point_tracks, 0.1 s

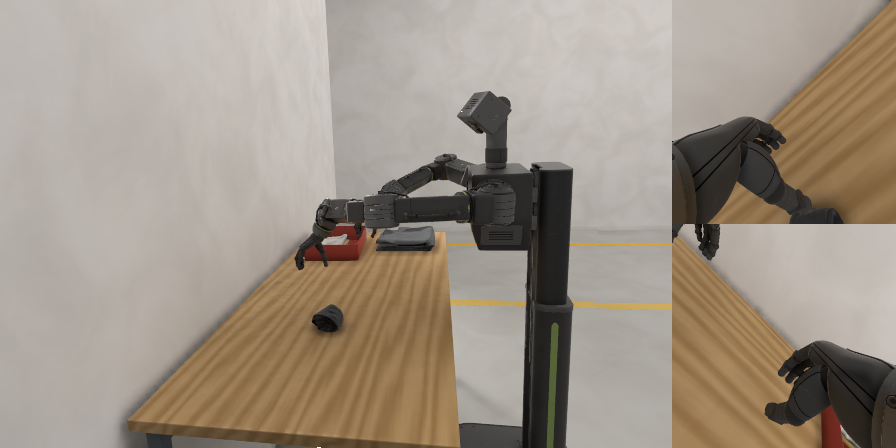R 118 41 1903, -5 97 24, -99 -8 13, 36, tips 12 15 104, 18 64 105, 3 63 105, -11 64 102, -23 66 92. L -75 136 1639, 16 97 19, 96 -10 -26, 71, tips 12 3 105, 18 -81 105, 4 -81 105, -11 -81 103, -23 -81 89. Base. Camera 676, -6 -97 -22
0: (367.2, 203.3, 1.874)
1: (372.4, 234.2, 1.899)
2: (358.1, 233.0, 1.906)
3: (0.012, 0.015, 0.104)
4: (0.018, 0.064, 0.105)
5: (0.003, 0.063, 0.105)
6: (-0.011, 0.064, 0.102)
7: (-0.023, 0.066, 0.092)
10: (306.6, 228.9, 1.616)
11: (325.5, 262.5, 1.628)
12: (299.8, 264.7, 1.651)
13: (0.012, 0.003, 0.105)
14: (0.018, -0.081, 0.105)
15: (0.004, -0.081, 0.105)
16: (-0.011, -0.081, 0.103)
17: (-0.023, -0.081, 0.089)
base: (0.000, 0.000, 0.000)

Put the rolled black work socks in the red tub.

0: (367.2, 203.3, 1.874)
1: (372.4, 234.2, 1.899)
2: (358.2, 233.0, 1.906)
4: (0.018, 0.063, 0.105)
10: (308.7, 232.5, 1.605)
11: (327.7, 266.5, 1.617)
12: (300.6, 268.2, 1.641)
13: (0.012, 0.005, 0.105)
14: (0.018, -0.083, 0.105)
15: (0.004, -0.083, 0.105)
16: (-0.011, -0.084, 0.103)
17: (-0.023, -0.084, 0.088)
